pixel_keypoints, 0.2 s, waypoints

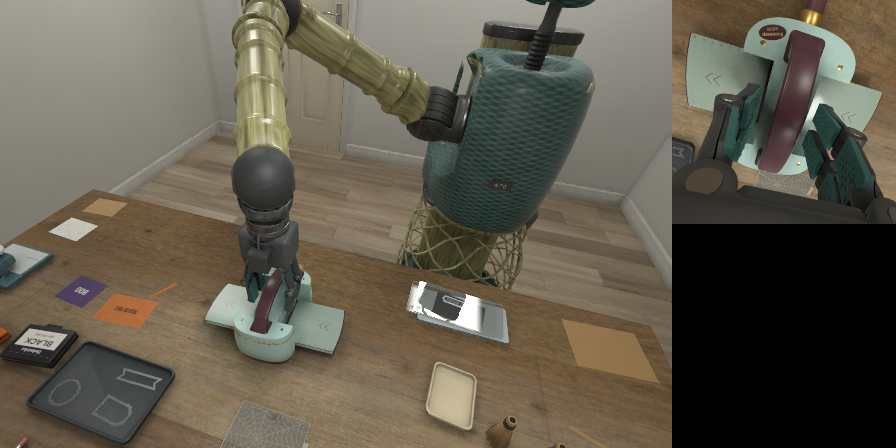R -110 118 618, -5 78 63, 97 19 -15, 55. Camera 1370, 5 -78 -62

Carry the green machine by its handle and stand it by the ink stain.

R433522499428595494447602504
